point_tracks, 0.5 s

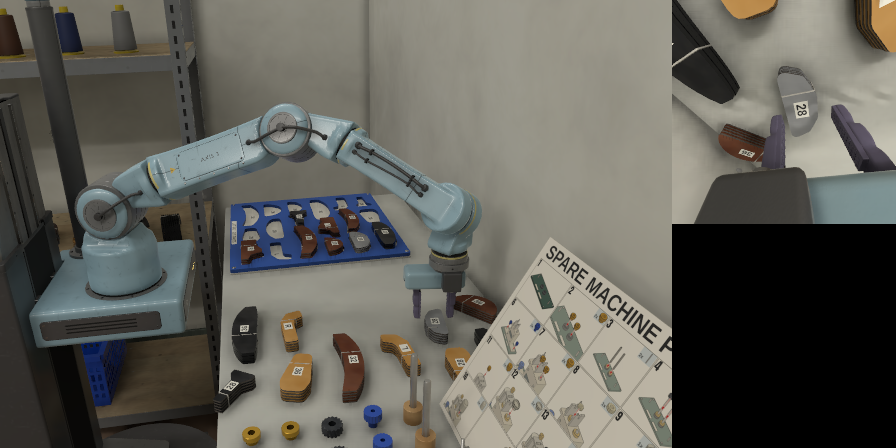R 202 157 1055, 3 93 37, -100 2 1, 48. Base. Camera 1367, -3 -93 -37
0: (448.4, 249.1, 1.010)
1: (464.1, 308.6, 1.054)
2: (426.9, 309.4, 1.055)
base: (0.000, 0.000, 0.000)

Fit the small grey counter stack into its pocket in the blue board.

0: (448.6, 258.6, 1.017)
1: (464.1, 317.3, 1.062)
2: (427.2, 318.1, 1.062)
